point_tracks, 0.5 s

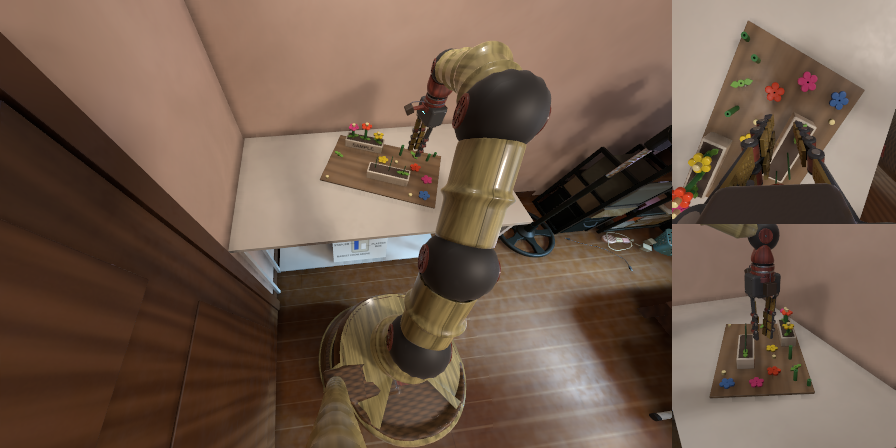R 308 -287 853, 0 52 85, 22 83 -51, 28. Camera 730, 0 -51 -86
0: (426.8, 118.6, 0.750)
1: (413.3, 143.4, 0.865)
2: (418.4, 151.8, 0.841)

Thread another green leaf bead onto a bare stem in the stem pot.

0: (429.4, 114.6, 0.778)
1: (413.4, 140.2, 0.889)
2: (423.7, 146.0, 0.871)
